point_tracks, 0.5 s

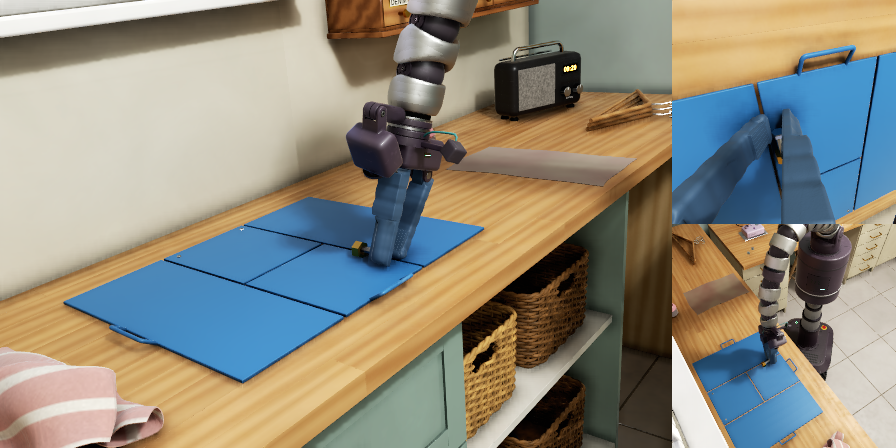R 70 48 1050, -19 97 17, -63 2 -78, 17. Camera 418, -10 -94 -34
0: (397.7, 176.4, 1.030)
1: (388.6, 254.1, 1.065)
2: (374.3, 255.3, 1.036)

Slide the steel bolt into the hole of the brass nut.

0: (388.4, 177.7, 1.042)
1: (378.1, 254.3, 1.076)
2: (365.6, 255.4, 1.050)
